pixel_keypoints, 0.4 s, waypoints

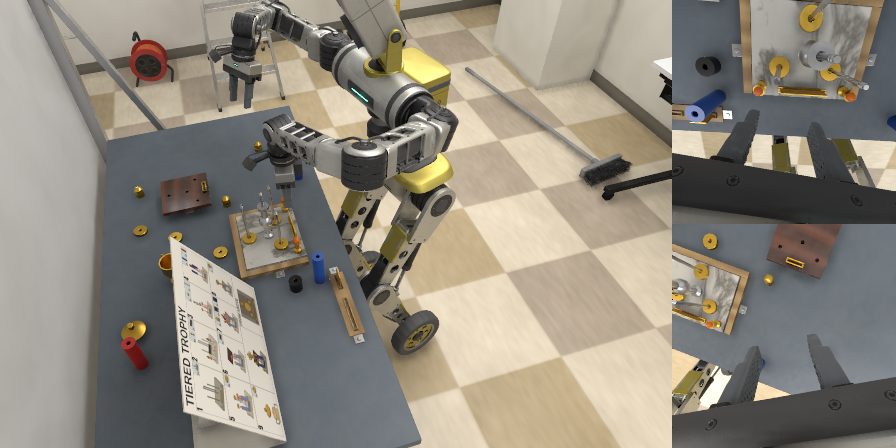R -276 -357 1462, -16 82 55, -76 -46 47, 50. L -126 -76 1323, 3 68 73, -12 -72 68, 53. Base. Camera 1106, -4 -68 -73

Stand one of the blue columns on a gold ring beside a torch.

R407253500412321500396308500 L460436463467472466463504465
